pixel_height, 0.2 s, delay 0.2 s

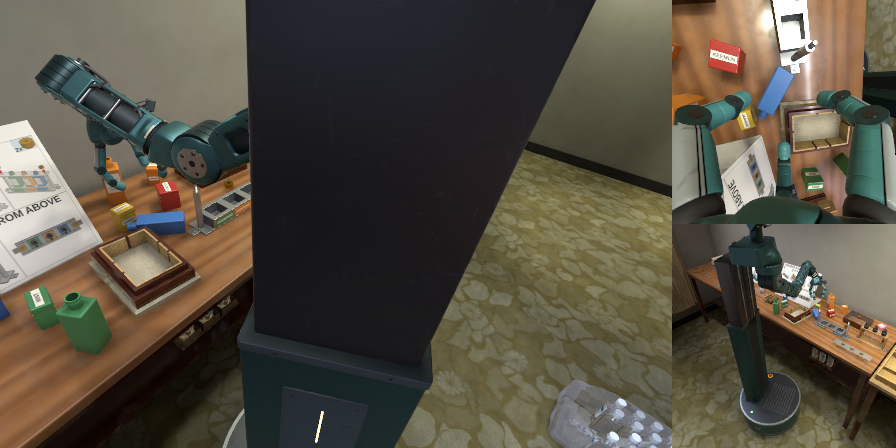R -388 453 714, 28 96 9, 32 0 -95, 86, tips 0 -51 153, 44 26 153, -44 26 153. Base. Camera 634, 7 61 79, 99 -12 0

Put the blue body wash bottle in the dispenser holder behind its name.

R144184145500500500501t500500500i500500500m500500500 B500500500
